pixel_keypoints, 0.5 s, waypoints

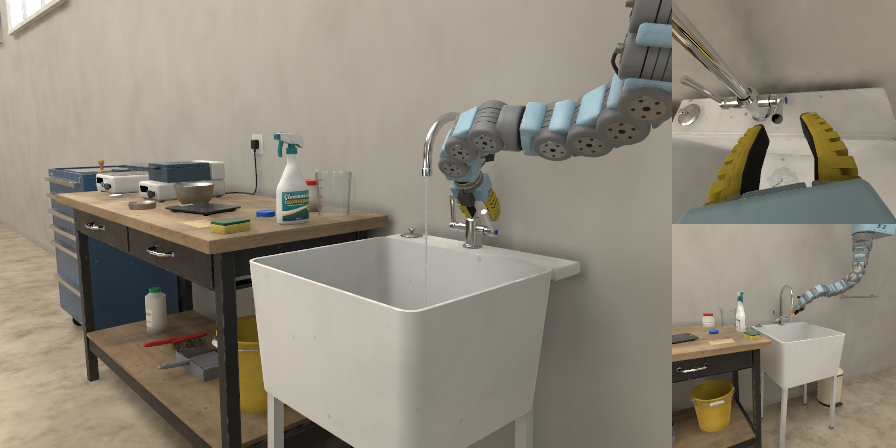R 367 -24 1411, 43 58 69, 80 10 -59, 45. Base. Camera 625, -1 -99 -16

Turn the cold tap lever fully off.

R633444523637486519659489522 B499500500
